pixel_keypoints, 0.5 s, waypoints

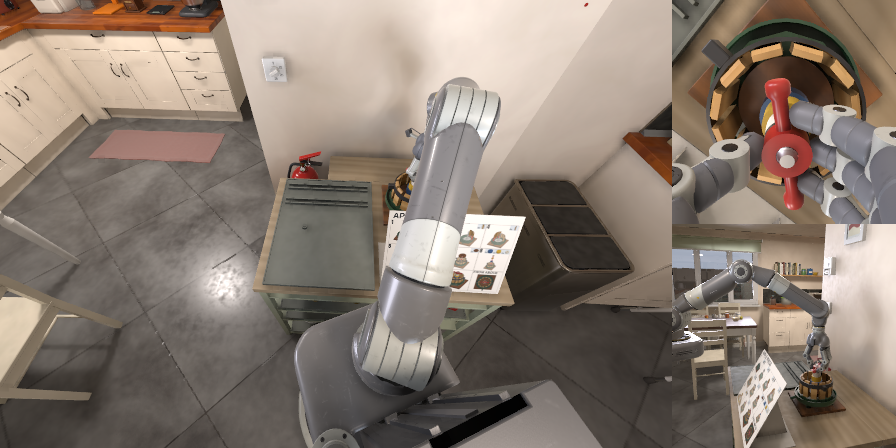R 322 -194 1006, 0 58 82, 78 -51 36, 31, tips 0 -25 175, 30 12 175, 0 28 178, -30 22 177. Base. Camera 908, 0 -58 -81

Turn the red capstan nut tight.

R590387501577426506586422495t500525490i500497498m500481494r500487496 B500500500
